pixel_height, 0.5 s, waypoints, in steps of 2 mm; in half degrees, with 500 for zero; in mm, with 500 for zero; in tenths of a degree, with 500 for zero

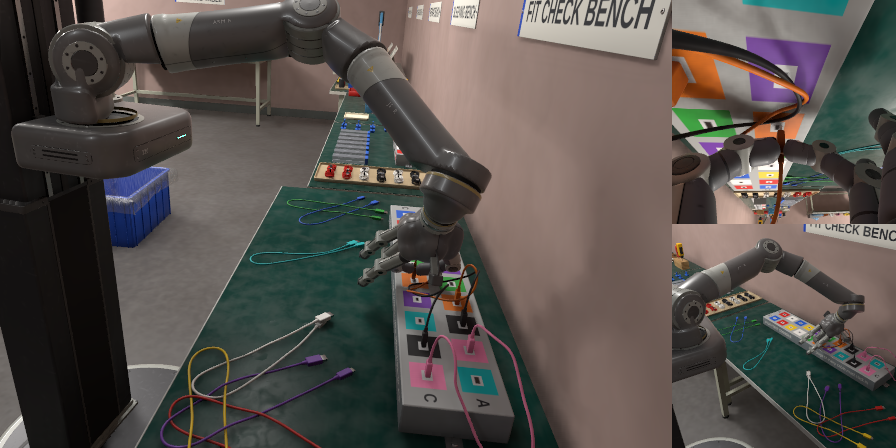R 178 456 857, -5 84 55, -100 -6 1, 2, tips 0 -16 158, 30 94 177, 0 10 160, -30 94 177. Base. Camera 1280, 2 39 92, 100 -6 0

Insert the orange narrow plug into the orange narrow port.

R414268413496498500498t500511495i500500500m500483490r500500500 B500500500
